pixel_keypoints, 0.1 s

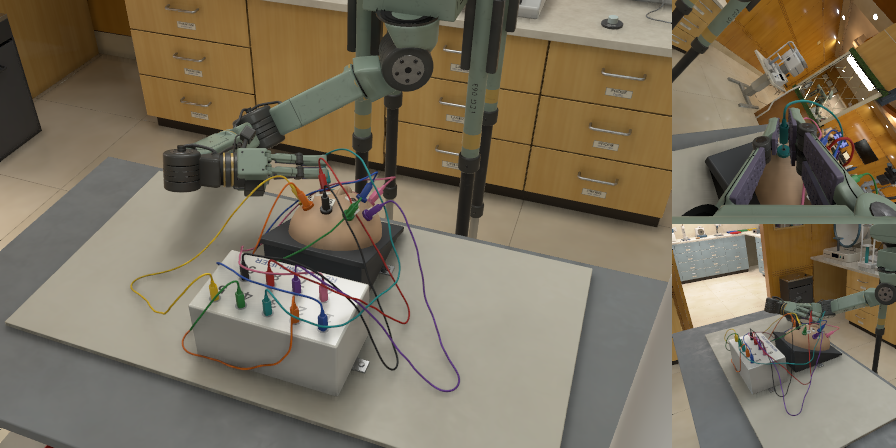R -35 -101 1372, 99 -2 16, 14 -31 -94, 11. Base. Camera 896, -2 -79 -62

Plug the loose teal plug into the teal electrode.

R417424498480427495482421502
